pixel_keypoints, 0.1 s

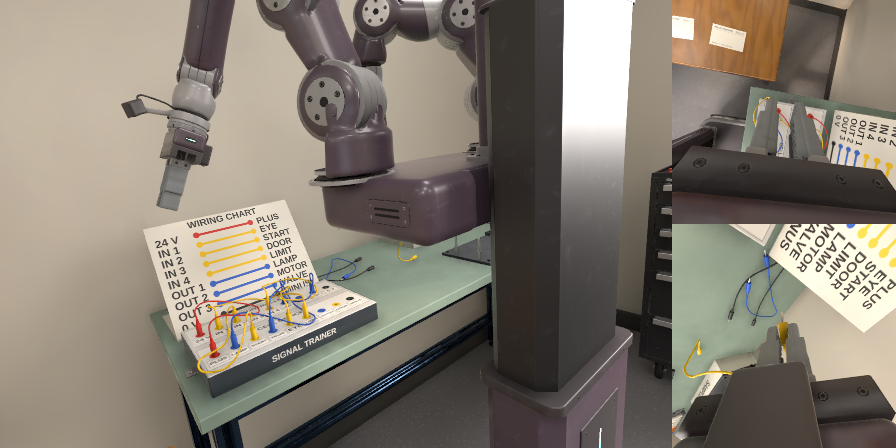R 22 -18 955, -29 59 76, -93 -36 -7, 11. L -290 -38 619, -24 97 -3, -57 -12 81, 18. Base. Camera 1240, -12 -97 -22

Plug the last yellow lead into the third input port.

R522444501510491500504487501 L350367502331465502335467502 B478544500
